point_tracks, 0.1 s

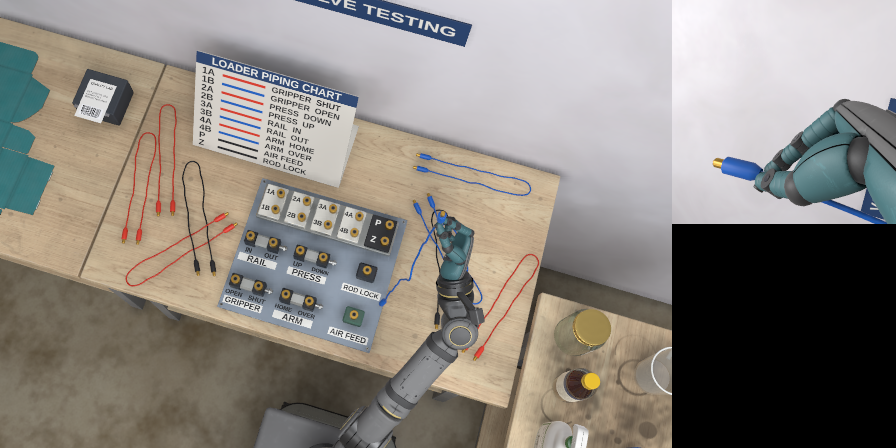R 178 -2 1289, -58 -56 -59, 53 -81 25, 0, tips 16 31 105, 15 44 106, 5 38 52. Base. Camera 1957, 2 -29 -96
0: (474.1, 259.7, 1.361)
1: (437.5, 226.8, 1.287)
2: (443.3, 217.1, 1.292)
3: (0.016, 0.031, 0.105)
4: (0.015, 0.044, 0.106)
5: (0.005, 0.038, 0.052)
base: (0.000, 0.000, 0.000)

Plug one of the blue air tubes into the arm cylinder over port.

0: (475.8, 258.4, 1.363)
1: (439.4, 225.5, 1.289)
2: (445.2, 215.8, 1.294)
3: (0.014, 0.043, 0.101)
4: (0.016, 0.033, 0.101)
base: (-0.001, 0.001, 0.000)
